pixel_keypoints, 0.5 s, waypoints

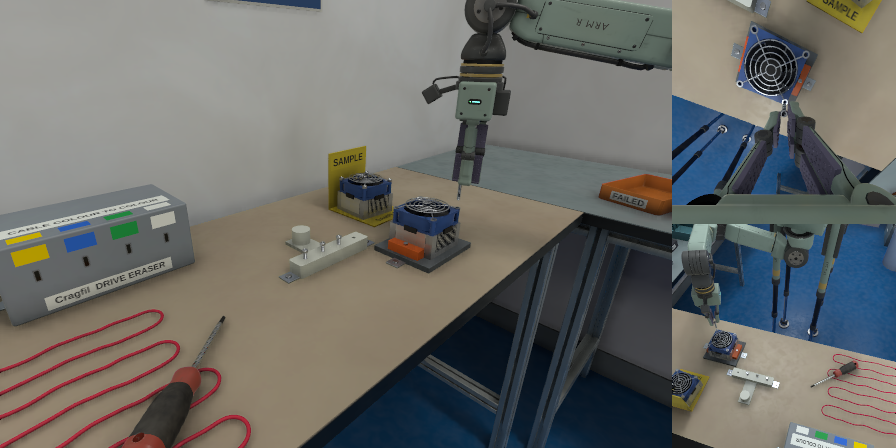R 220 -85 664, -1 92 39, 38 -36 85, 9. Base. Camera 1128, 1 -92 -40

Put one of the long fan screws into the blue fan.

R638319507626431510628426503 B500500500
